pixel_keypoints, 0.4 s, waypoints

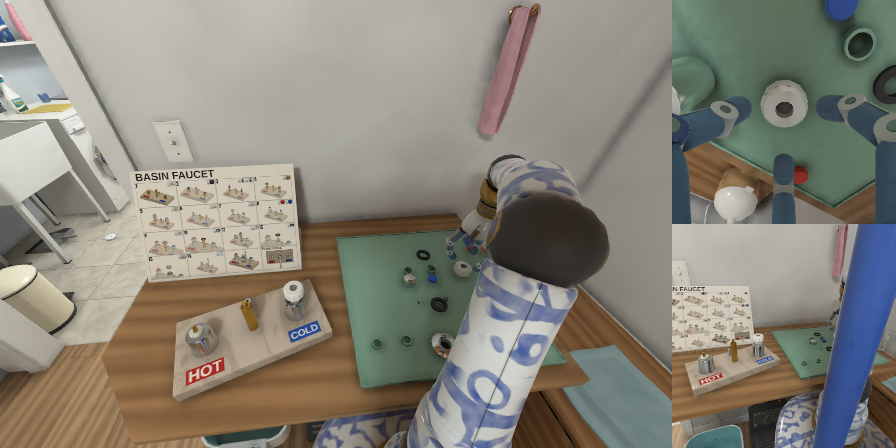R 356 90 686, -1 78 62, -26 -60 76, 56, tips 0 -36 147, 31 18 147, -31 18 147. Base. Camera 571, 0 -78 -62

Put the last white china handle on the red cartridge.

R640515539633577542618550530t500500500i500500500m500500500 B500500500
